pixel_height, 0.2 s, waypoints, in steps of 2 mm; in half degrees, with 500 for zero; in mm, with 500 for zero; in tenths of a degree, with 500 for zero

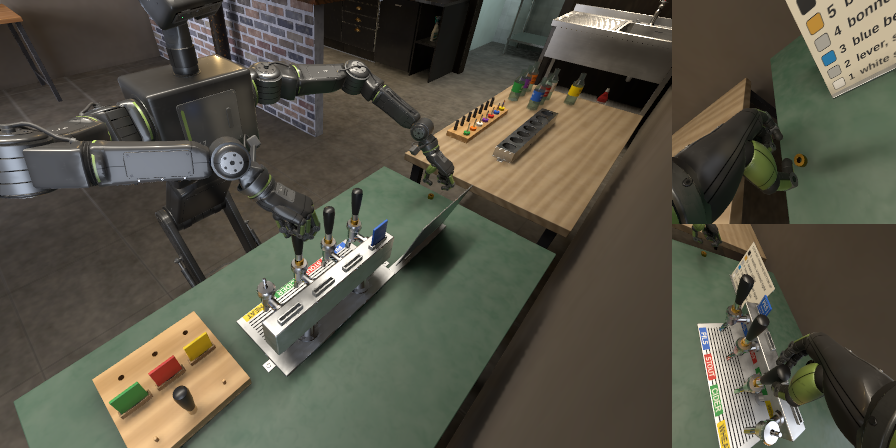R -69 518 518, 1 100 0, 100 -1 -1, 23, tips 15 28 124, 24 68 126, 6 65 126, -10 40 66, -21 38 59. L 393 739 988, 0 100 -1, -85 0 53, 19, tips 17 -23 106, 17 -70 108, 6 -43 74, -10 -40 66, -22 -39 60. Base. Camera 1590, 2 69 73, 100 -3 0

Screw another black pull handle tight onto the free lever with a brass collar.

R295232536501522501485t501506498i499494498m500495498r500500499l500500500 L435187426500500500501t500500500i500500500m500500500r500500500l500500499 B500500500
